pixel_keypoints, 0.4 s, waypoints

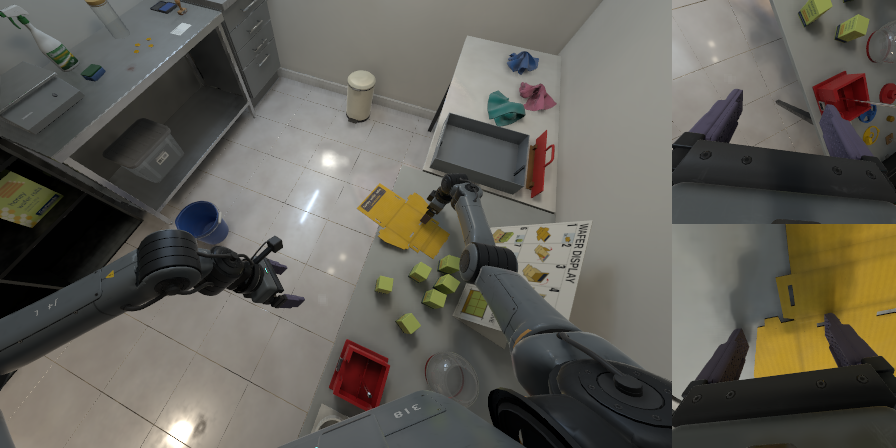R 406 -49 967, -3 44 90, -64 68 -36, 93. L -121 156 574, 45 35 82, 53 63 -56, 94. Base. Camera 1668, 0 -40 -92

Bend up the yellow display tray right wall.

R603462504596473501585496507 L417579500 B500500500
